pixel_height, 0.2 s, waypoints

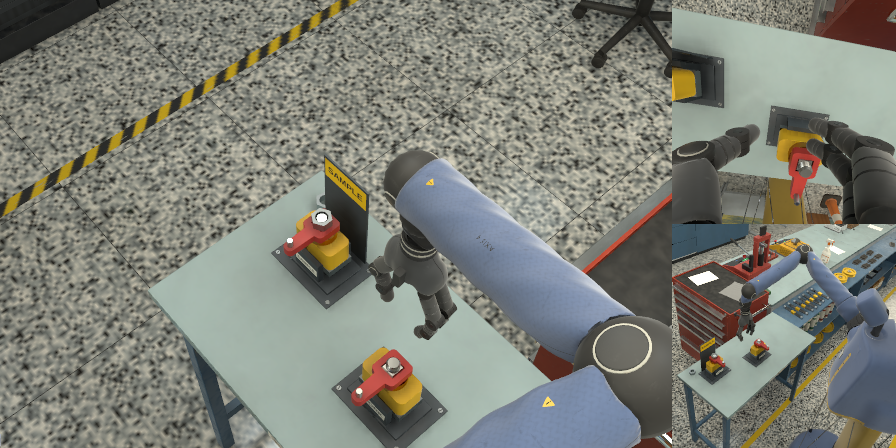R 114 1313 719, -4 100 -5, 73 -1 -68, 63, tips 0 -43 177, 15 42 178, -15 42 178. Camera 1496, 0 83 56, 100 0 0

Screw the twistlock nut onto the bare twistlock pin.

R413283171502490499501t500500500i500501500m500501500
